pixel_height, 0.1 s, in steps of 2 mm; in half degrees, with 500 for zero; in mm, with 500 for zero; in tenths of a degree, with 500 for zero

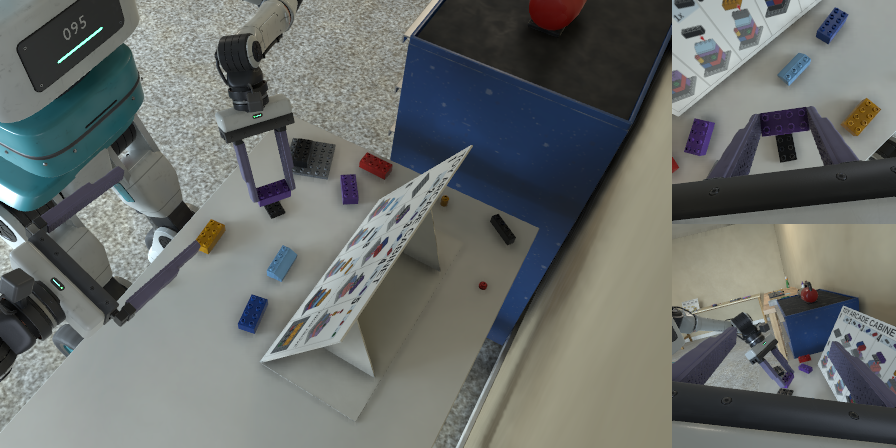R -215 697 498, 59 7 80, 73 37 -57, 128. L -86 969 759, 20 88 -44, -91 0 -43, 63. Base. Camera 1824, 3 82 57, 100 -4 0

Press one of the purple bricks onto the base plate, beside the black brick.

R151213564 L279178427501482499490
